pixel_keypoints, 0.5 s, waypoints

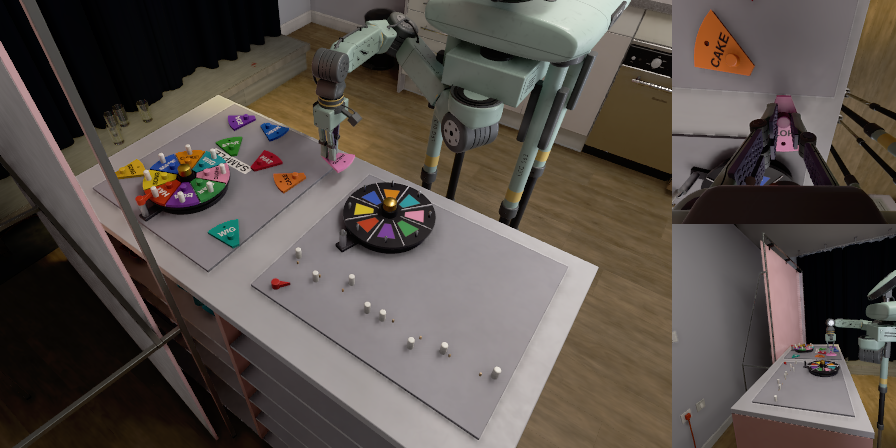R -12 -200 1247, 0 69 73, 56 -60 57, 15. Base. Camera 855, -1 -69 -72

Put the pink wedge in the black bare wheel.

R553356383549422393550415389
